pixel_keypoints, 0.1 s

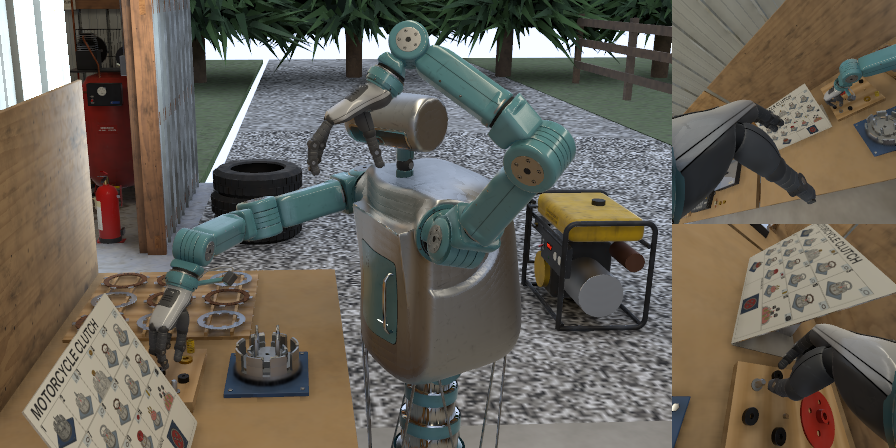R -317 261 1545, 0 96 28, -48 25 -84, 10, tips 15 29 125, 15 65 125, 6 44 74. L 19 -102 1361, 0 96 28, 95 -9 31, 96, tips 15 12 123, 21 -106 124, 4 -106 125. Base. Camera 776, 0 -96 -28

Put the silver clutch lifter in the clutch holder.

R333625504341707502332714505t500500500i499500500m500500500 L510303500 B500500500
